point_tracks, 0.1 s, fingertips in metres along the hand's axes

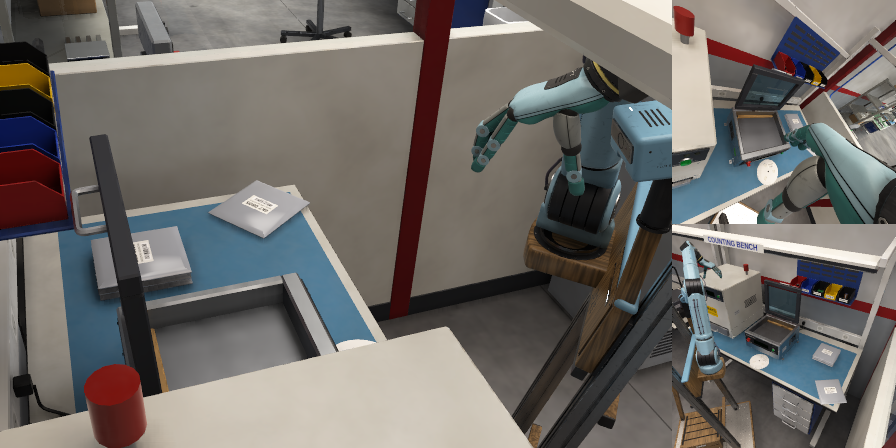R 232 -62 862, -5 81 58, -91 -28 31, 96, tips 15 -12 123, 21 106 124, 4 106 125, -13 107 122, -28 104 102. Camera 2016, 5 -81 -58
0: (548.6, 79.9, 0.792)
1: (574.7, 184.6, 0.844)
2: (479.6, 160.0, 0.879)
3 thumb: (0.015, -0.012, 0.123)
4 index: (0.021, 0.106, 0.124)
5 middle: (0.004, 0.106, 0.125)
6 ring: (-0.013, 0.107, 0.122)
7 little: (-0.028, 0.104, 0.102)

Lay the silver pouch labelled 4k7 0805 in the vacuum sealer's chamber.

0: (531.0, 85.7, 0.818)
1: (556.0, 186.6, 0.872)
2: (464.8, 161.5, 0.906)
